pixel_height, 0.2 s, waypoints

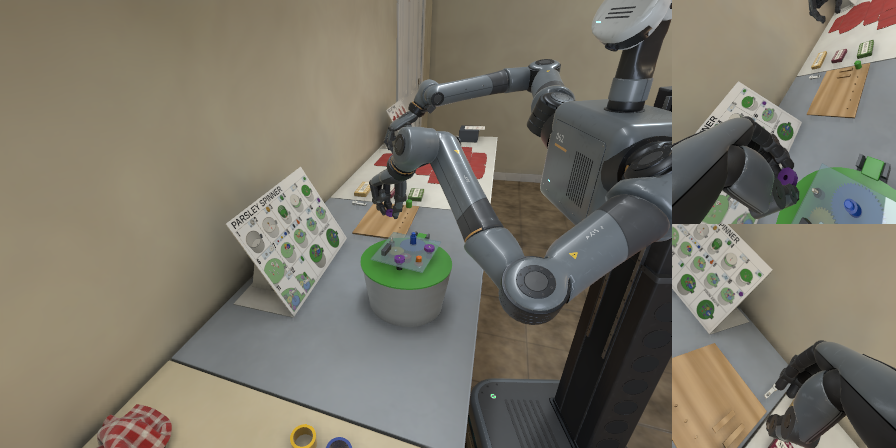R 208 407 1330, 0 100 -1, -100 0 9, 31, tips 17 23 123, 26 70 125, 6 70 125, -13 40 66. L 110 415 837, 1 100 0, 52 -1 -86, 17, tips 16 -30 124, 25 -64 125, 6 -63 124, -14 -43 56. Base. Camera 662, -4 47 88, 100 7 0

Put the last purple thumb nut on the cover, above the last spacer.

R399148256500500500501t500500500i500500500m500500500r500500500 L390212238500482500485t503481494i499512496m500507497r500500500 B500500501
